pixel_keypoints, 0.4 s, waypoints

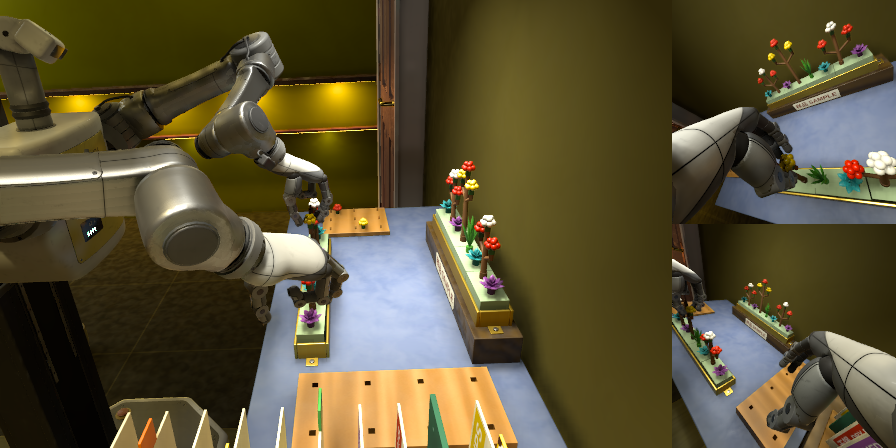R -56 102 633, -2 72 70, 91 -28 31, 69, tips 12 9 134, 26 93 136, 7 93 135, -11 43 71. L -56 -14 985, 4 89 46, -87 25 -42, 27, tips 15 -29 134, 26 -72 135, 7 -72 135, -11 -43 70. Base. Camera 586, -5 -91 -42

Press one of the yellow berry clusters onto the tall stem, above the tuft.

R453519500424631499489596501t500500500i500500500m500500500r500501499 L468397500464485496481478494t500499500i500501500m500501500r500500500 B500500500
